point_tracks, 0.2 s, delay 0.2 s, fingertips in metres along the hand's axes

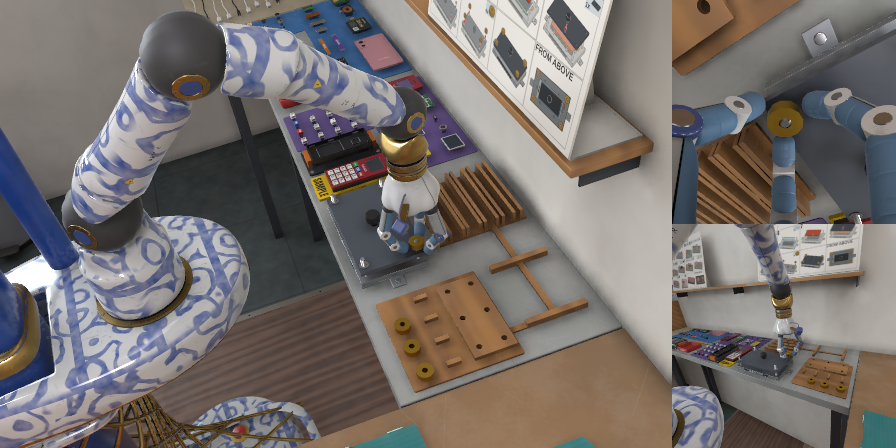R 133 27 1109, 17 72 67, -72 -38 59, 32, tips 0 -24 147, 21 12 146, -21 12 147. Base. Camera 1695, -17 -72 -68
0: (408.6, 183.7, 1.029)
1: (428.3, 245.6, 1.094)
2: (403.6, 233.4, 1.124)
3 thumb: (0.000, -0.024, 0.147)
4 index: (0.021, 0.012, 0.146)
5 middle: (-0.021, 0.012, 0.147)
base: (0.000, 0.000, 0.000)

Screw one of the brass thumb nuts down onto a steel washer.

0: (408.3, 184.3, 1.029)
1: (429.0, 235.9, 1.110)
2: (402.4, 243.2, 1.109)
3 thumb: (0.000, -0.020, 0.147)
4 index: (0.018, 0.010, 0.146)
5 middle: (-0.017, 0.010, 0.147)
